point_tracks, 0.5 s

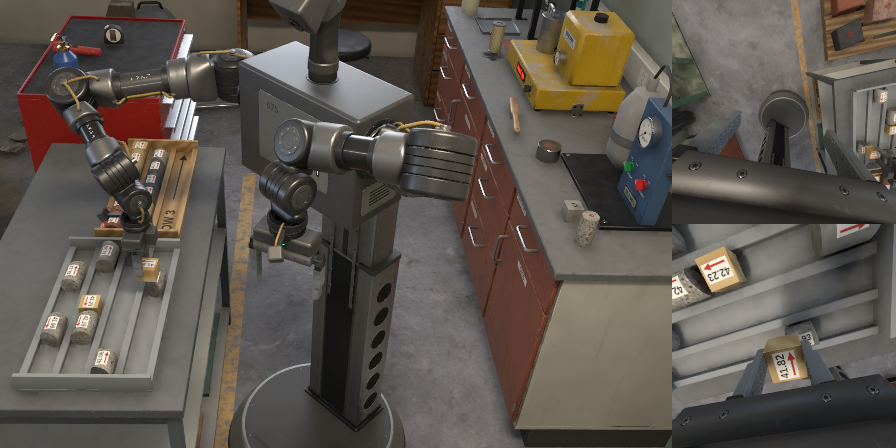R -479 100 1788, -5 79 61, 4 -61 79, 45. L -90 104 1313, -5 79 61, -92 -28 29, 110. Base. Camera 2128, 5 -79 -61
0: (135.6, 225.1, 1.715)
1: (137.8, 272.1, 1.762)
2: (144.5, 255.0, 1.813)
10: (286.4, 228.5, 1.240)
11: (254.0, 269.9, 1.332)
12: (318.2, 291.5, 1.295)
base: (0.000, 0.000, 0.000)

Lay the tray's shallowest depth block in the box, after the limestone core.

0: (136.5, 213.9, 1.735)
1: (138.8, 258.5, 1.789)
2: (145.2, 246.1, 1.828)
10: (287.2, 229.1, 1.240)
11: (254.7, 270.4, 1.331)
12: (319.0, 292.1, 1.294)
